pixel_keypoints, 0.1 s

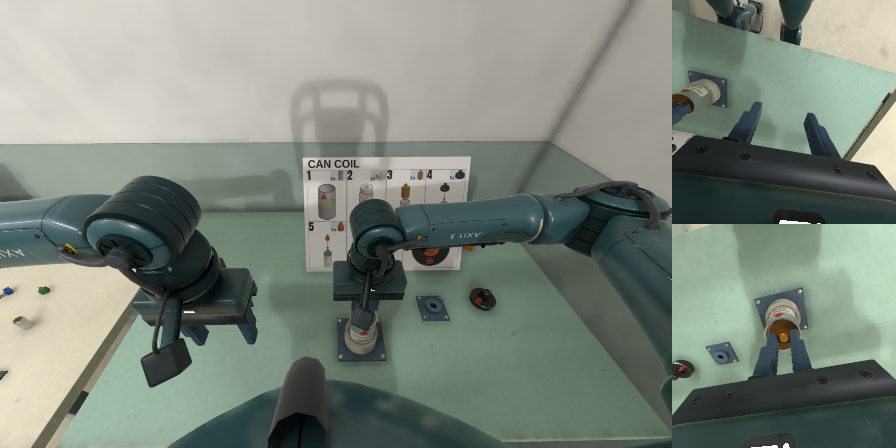R 51 162 455, 0 75 66, -100 1 -1, 17. L -154 155 341, 0 75 66, -100 2 -1, 60. Base. Camera 1344, 0 -75 -67

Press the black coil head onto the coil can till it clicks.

R533555464537620470517620470 L356588499
